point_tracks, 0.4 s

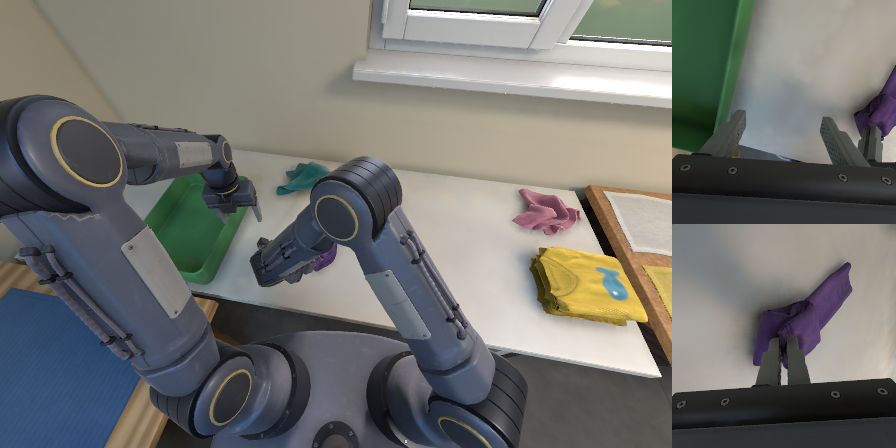R -70 98 766, 33 3 94, 42 -90 -12, 6. L -256 -17 701, 0 57 82, 100 -6 4, 81. Base. Head 3 55. Camera 728, 0 -57 -82
0: (291.8, 260.5, 0.652)
1: (309.7, 259.8, 0.767)
2: (313.3, 252.1, 0.764)
10: (225.6, 186.5, 0.603)
11: (259.8, 215.6, 0.703)
12: (222.5, 217.9, 0.699)
base: (0.000, 0.000, 0.000)
head: (0.051, 0.960)

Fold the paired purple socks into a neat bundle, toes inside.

0: (291.7, 260.0, 0.650)
1: (308.7, 261.5, 0.765)
2: (314.3, 249.5, 0.760)
10: (225.6, 186.5, 0.603)
11: (259.7, 215.6, 0.703)
12: (222.5, 217.9, 0.699)
